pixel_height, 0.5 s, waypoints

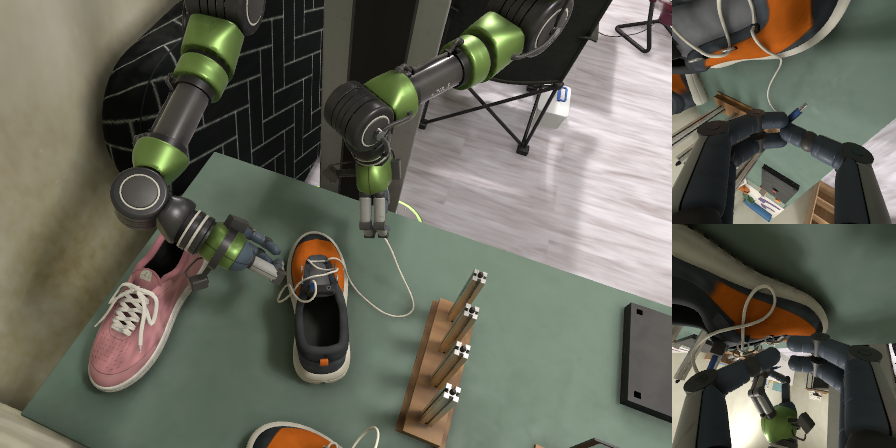R -64 678 379, 62 75 21, -58 26 77, 6, tips 0 -12 130, 12 11 131, -12 11 131. L 106 678 439, 16 86 -48, 28 43 86, 0, tips 0 5 129, 12 -5 132, -12 -3 131. Base. Camera 790, 4 83 56, 100 -4 0

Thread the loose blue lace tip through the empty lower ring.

R277260112500500500501t500500500i500500500m500500500 L342236131460446520501t500497499i500503497m500502499 B500500500
